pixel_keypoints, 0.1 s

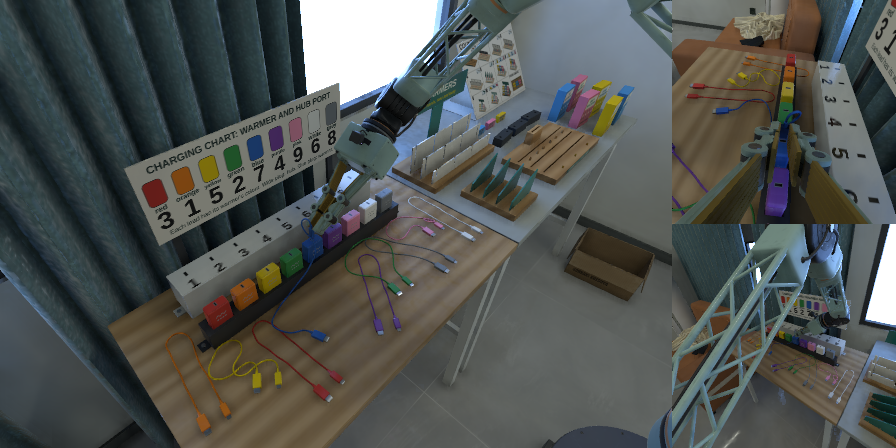R -40 -4 910, -56 83 0, -69 -47 55, 11. Camera 744, -2 -75 -66

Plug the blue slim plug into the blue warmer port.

R510433501484499505479493498
